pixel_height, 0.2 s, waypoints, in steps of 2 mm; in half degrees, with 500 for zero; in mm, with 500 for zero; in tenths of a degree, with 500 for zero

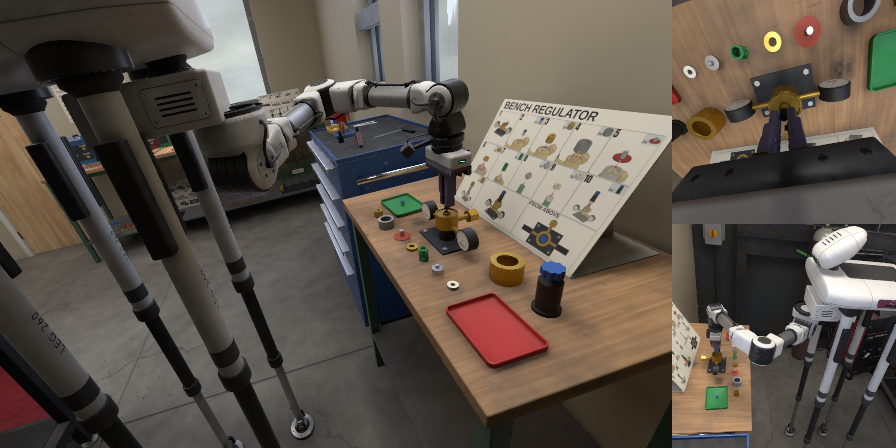R 206 325 666, 0 100 0, -22 0 98, 11. Base. Camera 1282, -8 46 89, 99 17 0

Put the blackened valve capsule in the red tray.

R457210484500500500490 B500500500
